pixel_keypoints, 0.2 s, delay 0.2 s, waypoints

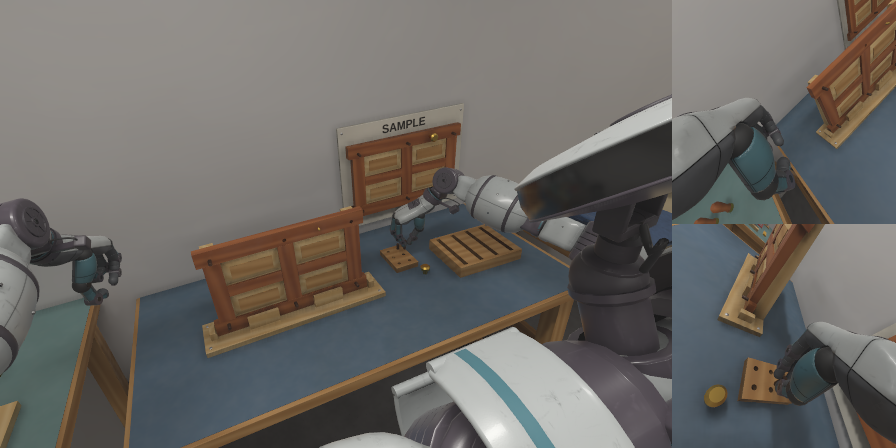R 239 55 1312, 1 79 62, -100 1 0, 0, tips 22 45 153, 34 65 154, 9 66 154. L -472 139 795, 8 86 50, 8 50 -86, 12, tips 24 -36 133, 26 -81 135, 9 -55 93. Base. Camera 1610, -9 -86 -50

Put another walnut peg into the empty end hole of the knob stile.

R577484384573513417564513416t500502500i500500500m500499500 L250527499271604503275592496t500500500i499500500m500500500 B500500500
